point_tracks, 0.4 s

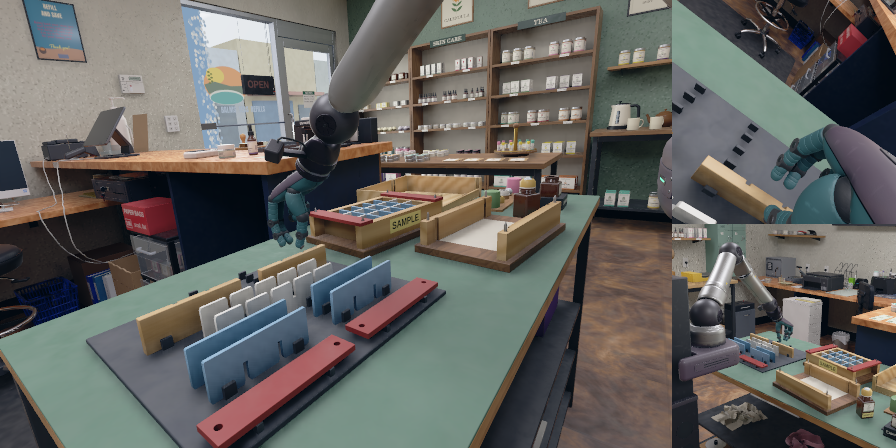R -80 29 681, 8 96 26, -74 -12 66, 22, tips 15 28 124, 24 66 125, 6 66 125, -10 40 66, -21 39 60. Base. Camera 291, -8 -96 -26
0: (283.8, 173.8, 0.650)
1: (299.2, 240.5, 0.667)
2: (283.8, 237.1, 0.695)
3: (0.015, 0.028, 0.124)
4: (0.024, 0.066, 0.125)
5: (0.006, 0.066, 0.125)
6: (-0.010, 0.040, 0.066)
7: (-0.021, 0.039, 0.060)
base: (0.000, 0.000, 0.000)

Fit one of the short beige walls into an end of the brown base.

0: (286.0, 196.2, 0.661)
1: (301.0, 261.2, 0.678)
2: (285.8, 257.1, 0.706)
5: (0.006, 0.066, 0.126)
